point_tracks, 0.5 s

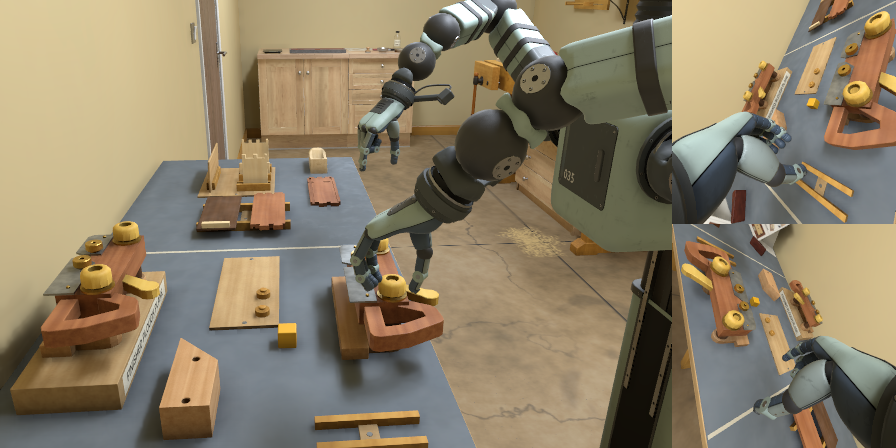R 80 -117 1086, 0 93 37, -81 22 -55, 43, tips 13 1 105, 13 78 105, 5 37 62, -8 33 55. L 70 66 686, 0 93 37, 92 15 -37, 35, tips 12 -16 105, 18 -63 105, 4 -63 105, -10 -64 102. Base. Camera 1357, 0 -93 -37
0: (379.7, 96.7, 1.041)
1: (390.2, 158.4, 1.103)
2: (364.6, 163.8, 1.069)
3: (0.013, 0.001, 0.105)
4: (0.013, 0.078, 0.105)
5: (0.005, 0.037, 0.062)
6: (-0.008, 0.033, 0.055)
10: (398.0, 182.3, 0.641)
11: (416.2, 282.8, 0.676)
12: (372.1, 274.3, 0.696)
13: (0.012, -0.016, 0.105)
14: (0.018, -0.063, 0.105)
15: (0.004, -0.063, 0.105)
16: (-0.010, -0.064, 0.102)
base: (0.000, 0.000, 0.000)

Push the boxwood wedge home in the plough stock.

done
